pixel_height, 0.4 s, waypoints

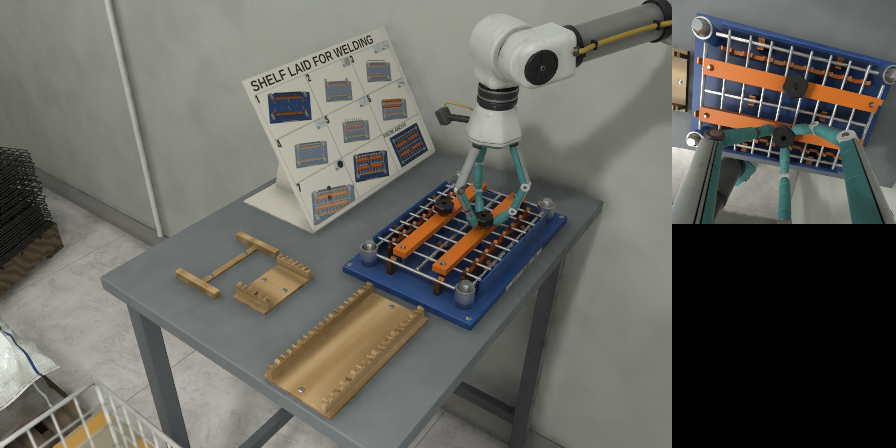R 232 564 877, 0 100 0, 83 -1 55, 29, tips 0 -22 199, 18 10 199, -17 11 199. Base. Camera 640, -2 55 84, 100 3 0

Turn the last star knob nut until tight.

R483216077500492500501t500499500i501500500m499501500 B500500500
